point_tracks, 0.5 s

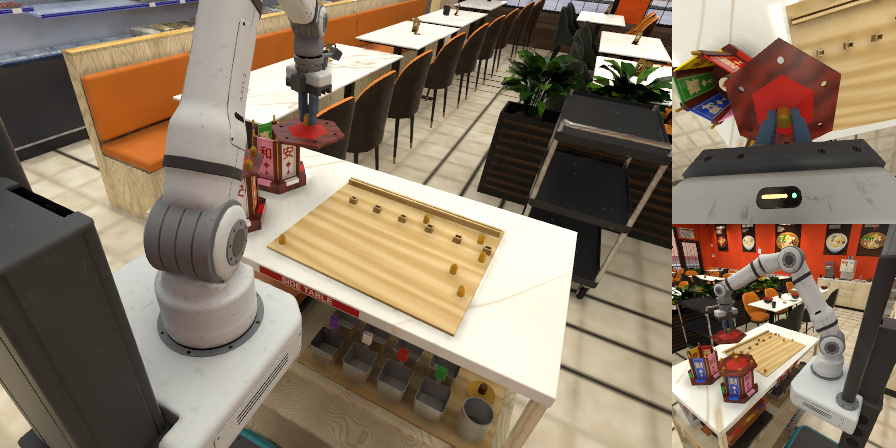R -71 -268 1031, -5 81 58, 75 41 -51, 21. Base. Camera 1528, 6 -81 -58
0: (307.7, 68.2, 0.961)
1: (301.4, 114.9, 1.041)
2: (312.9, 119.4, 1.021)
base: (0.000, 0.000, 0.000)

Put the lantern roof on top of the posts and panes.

0: (276.4, 55.9, 1.037)
1: (274.3, 100.6, 1.116)
2: (281.1, 103.9, 1.098)
